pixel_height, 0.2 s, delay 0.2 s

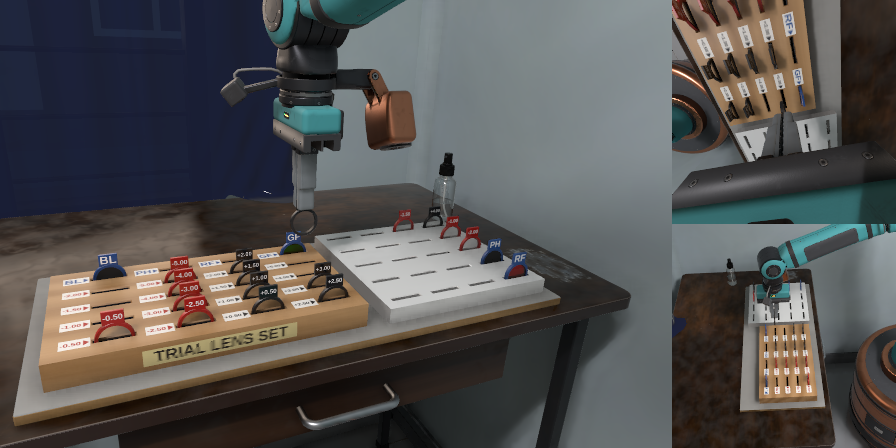R -32 206 636, 0 100 0, -41 0 91, 2. Camera 338, 2 35 94, 100 -4 0

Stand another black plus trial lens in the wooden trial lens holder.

R302207120500500500498
